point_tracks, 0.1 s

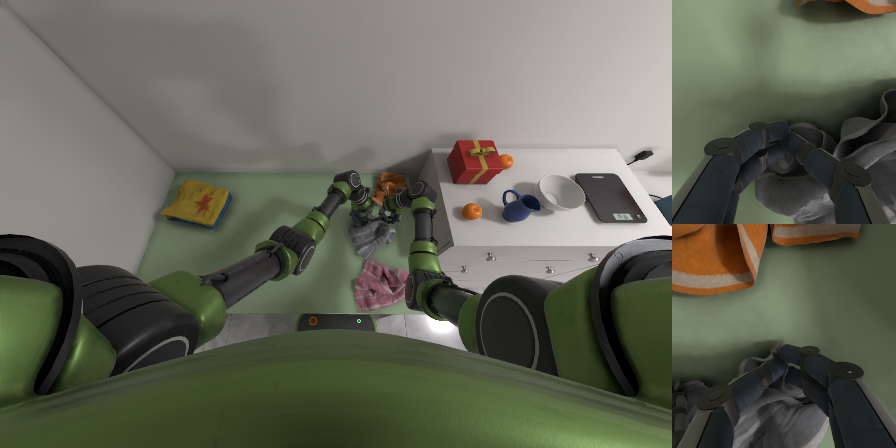R 228 -23 981, -1 44 90, 96 24 -11, 0, tips 0 -7 146, 12 5 147, -12 6 147. L 104 -26 981, 0 43 90, 91 37 -18, 0, tips 0 7 145, 12 -4 147, -12 -5 147. Base. Head 0 64. Camera 1683, 0 -43 -90
0: (393.9, 203.5, 0.873)
1: (384.9, 217.1, 0.982)
2: (389.4, 218.2, 0.980)
3: (0.000, -0.007, 0.146)
4: (0.012, 0.005, 0.147)
5: (-0.012, 0.006, 0.147)
10: (361.6, 203.2, 0.873)
11: (360.9, 218.0, 0.980)
12: (356.6, 216.3, 0.983)
13: (0.000, 0.007, 0.145)
14: (0.012, -0.004, 0.147)
15: (-0.012, -0.005, 0.147)
base: (0.000, 0.000, 0.000)
head: (0.002, 1.120)

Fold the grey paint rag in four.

0: (394.7, 202.1, 0.863)
1: (385.5, 216.0, 0.972)
2: (390.1, 217.1, 0.970)
3: (0.000, 0.010, 0.137)
4: (0.012, -0.009, 0.140)
5: (-0.012, -0.008, 0.141)
10: (361.1, 201.7, 0.863)
11: (360.4, 216.8, 0.969)
12: (356.1, 215.1, 0.973)
13: (0.000, -0.009, 0.137)
14: (0.012, 0.007, 0.141)
15: (-0.012, 0.007, 0.141)
